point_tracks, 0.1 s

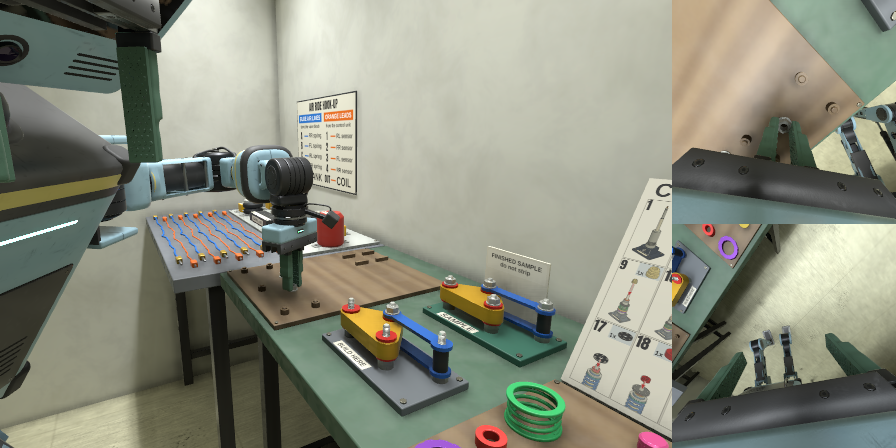R -139 -42 222, 1 98 22, -10 22 -97, 110. L -86 114 794, 1 97 22, -55 19 -81, 16. Base. Camera 317, -1 -98 -22
0: (47.2, -104.0, 0.196)
1: (147.4, 143.8, 0.285)
2: (-33.5, 153.0, 0.159)
10: (289.3, 221.5, 0.768)
11: (285.2, 283.9, 0.780)
12: (297.0, 278.3, 0.809)
base: (0.000, 0.000, 0.000)

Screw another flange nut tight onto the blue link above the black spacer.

0: (47.2, -104.0, 0.196)
1: (147.5, 143.9, 0.285)
2: (-33.5, 153.2, 0.159)
10: (292.6, 203.8, 0.749)
11: (290.1, 267.5, 0.763)
12: (298.5, 263.1, 0.789)
